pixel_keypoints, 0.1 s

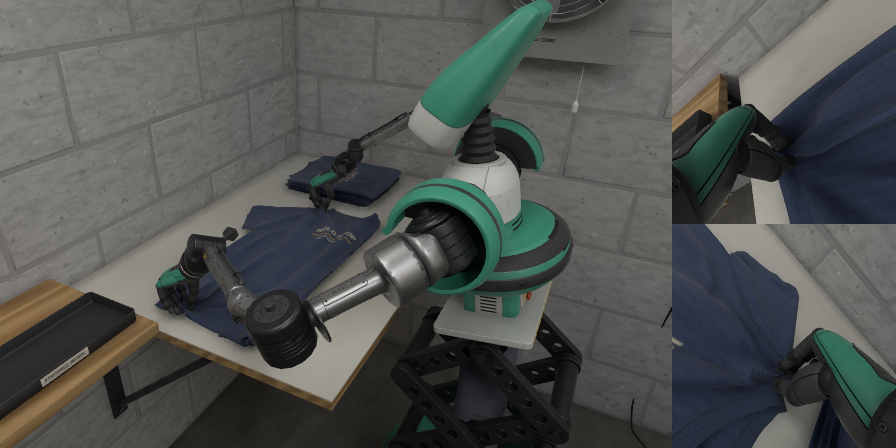R -46 -52 1689, 0 89 46, -97 -11 23, 0, tips 16 37 124, 21 51 126, 5 51 125, -12 47 121, -28 85 110. L -349 186 1232, 0 87 50, 88 23 -41, 1, tips 15 -35 125, 21 -51 126, 6 -50 125, -13 -47 122, -28 -48 109. Base. Camera 1563, 1 -88 -47

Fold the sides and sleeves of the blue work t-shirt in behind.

R485417498489470497483469498t505539478i497475487m500489494r500501500l500500500 L342549494353614496348612493t505457476i497525487m499511493r500500500l500500500 B500500500
